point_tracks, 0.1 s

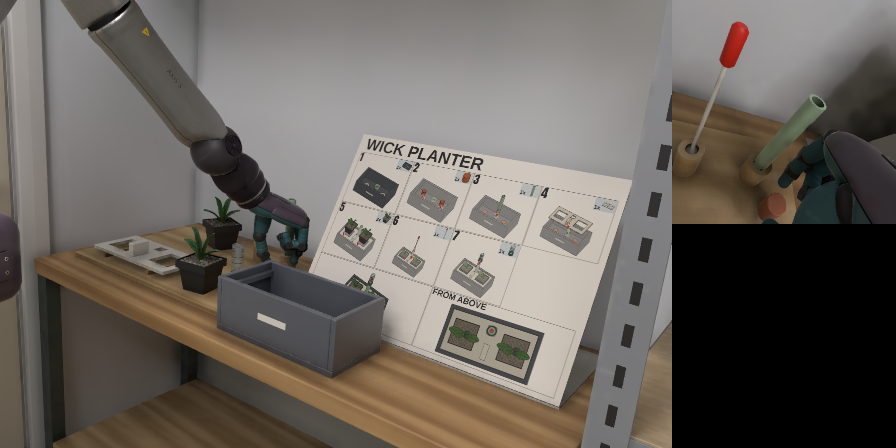R -93 60 1144, -4 93 38, 89 -14 44, 19, tips 15 23 124, 15 70 126, 7 43 74, -10 40 66, -21 39 59. Base. Camera 410, 7 -96 -26
0: (281.2, 191.5, 1.099)
1: (269.7, 260.1, 1.136)
2: (290.9, 256.3, 1.153)
3: (0.015, 0.023, 0.124)
4: (0.015, 0.070, 0.126)
5: (0.007, 0.043, 0.074)
6: (-0.010, 0.040, 0.066)
7: (-0.021, 0.039, 0.059)
base: (0.000, 0.000, 0.000)

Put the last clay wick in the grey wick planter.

0: (280.8, 197.3, 1.101)
1: (269.6, 265.5, 1.138)
2: (290.6, 261.7, 1.155)
4: (0.015, 0.071, 0.125)
5: (0.007, 0.044, 0.074)
